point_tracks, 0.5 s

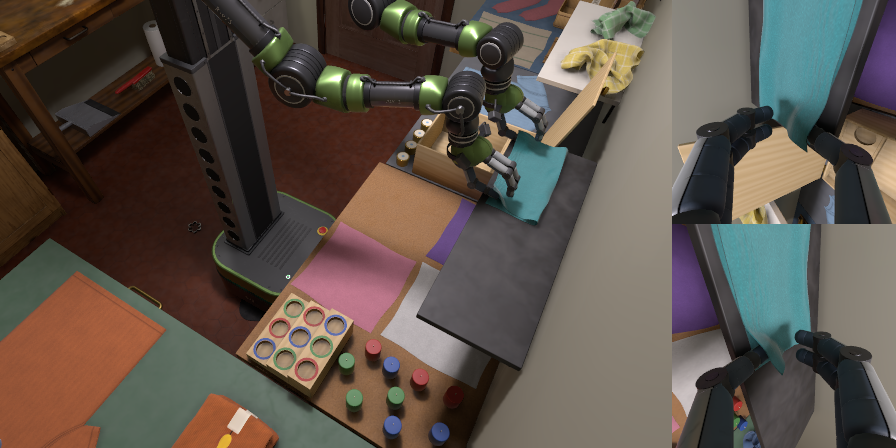R 358 -73 989, 68 69 26, 53 -21 -82, 24, tips 0 -21 145, 12 20 147, -12 20 147. L 461 -208 1085, 68 69 26, -52 21 83, 24, tips 0 21 145, 12 -20 147, -12 -20 147. Base. Camera 1909, -1 -59 -81
0: (467.4, 148.3, 0.958)
1: (492.5, 191.8, 1.007)
2: (509.4, 186.3, 0.971)
3: (0.000, -0.021, 0.145)
4: (0.012, 0.020, 0.147)
5: (-0.012, 0.020, 0.147)
10: (500.0, 96.5, 1.054)
11: (521.6, 138.4, 1.103)
12: (538.0, 131.6, 1.067)
13: (0.000, 0.021, 0.145)
14: (0.012, -0.020, 0.147)
15: (-0.012, -0.020, 0.147)
base: (0.000, 0.000, 0.000)

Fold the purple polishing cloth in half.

0: (465.2, 145.5, 0.956)
1: (490.5, 189.2, 1.005)
2: (507.5, 183.5, 0.968)
10: (498.1, 93.8, 1.052)
11: (519.9, 135.8, 1.101)
12: (536.1, 128.9, 1.064)
13: (0.000, 0.021, 0.146)
14: (0.012, -0.020, 0.146)
